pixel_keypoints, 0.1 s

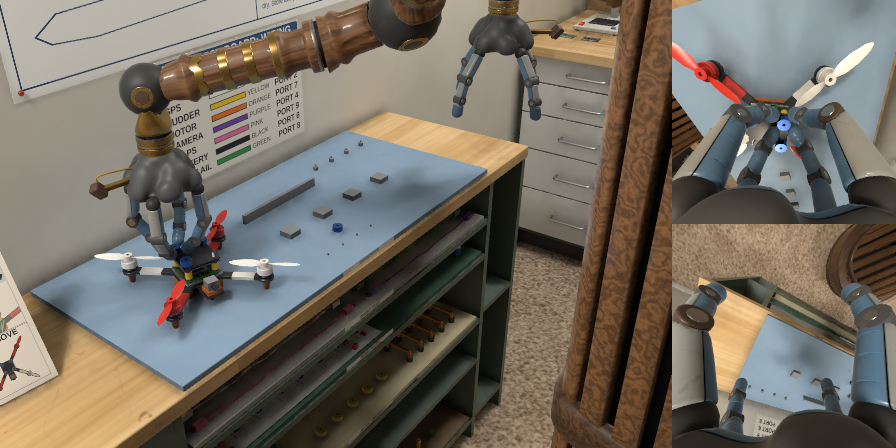R 343 -269 1546, 4 87 49, -83 30 -47, 195, tips 0 -110 179, 109 0 179, 0 109 179, -109 0 179. L -284 35 1268, 4 87 50, -99 -1 10, 25, tips 0 22 178, 22 0 179, 0 -22 179, -22 0 179. Base. Camera 1598, -3 -87 -49

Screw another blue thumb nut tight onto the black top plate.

R662228500 L328437500328528499348528500t500496500i495500500m500504500r504500500 B500500500
